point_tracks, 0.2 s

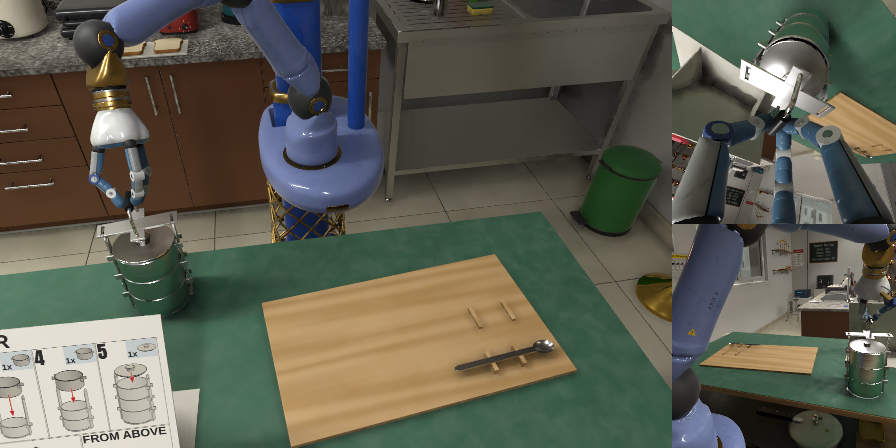R -345 -45 854, 14 97 22, 97 -18 16, 8, tips 0 -23 146, 7 3 146, -4 2 145. Base. Camera 800, 0 -74 -67
0: (117.0, 126.1, 0.827)
1: (125.0, 198.1, 0.852)
2: (141.8, 195.4, 0.856)
3: (0.000, -0.023, 0.146)
4: (0.007, 0.003, 0.146)
5: (-0.004, 0.002, 0.145)
base: (0.000, 0.000, 0.000)

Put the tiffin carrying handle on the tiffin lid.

0: (118.1, 129.9, 0.832)
1: (128.5, 201.0, 0.857)
2: (140.6, 199.0, 0.860)
3: (0.000, -0.005, 0.138)
4: (-0.005, -0.009, 0.136)
5: (0.005, -0.011, 0.136)
